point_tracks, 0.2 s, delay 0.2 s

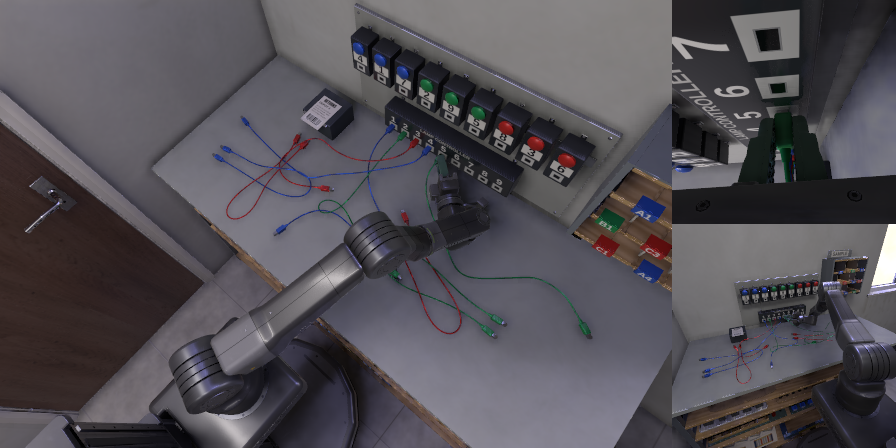R 295 -176 1225, -8 -90 43, 12 42 90, 13. Base. Camera 1145, -12 -43 -90
0: (447.5, 197.7, 1.173)
1: (440.1, 157.4, 1.210)
2: (439.0, 163.8, 1.240)
base: (0.000, 0.000, 0.000)

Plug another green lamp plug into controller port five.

0: (448.3, 195.7, 1.175)
1: (441.3, 156.8, 1.218)
2: (440.6, 160.7, 1.236)
